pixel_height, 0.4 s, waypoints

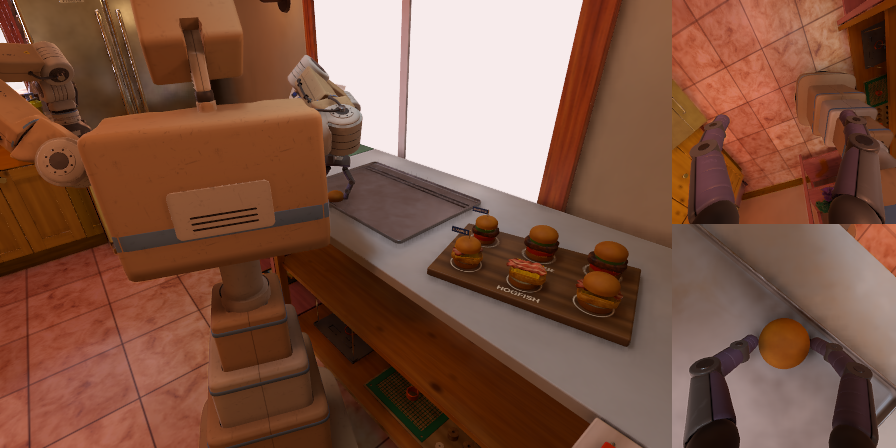R -31 552 1203, -10 94 -33, -96 0 30, 61, tips 0 -39 146, 0 39 146. L -707 363 994, 0 100 0, 97 0 26, 126, tips 0 75 146, 0 -74 147. Base. Camera 572, -3 49 87, 100 5 0

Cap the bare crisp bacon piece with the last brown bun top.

R334191030500499500481t500506499i500492499 L089174209500500500500 B501500500
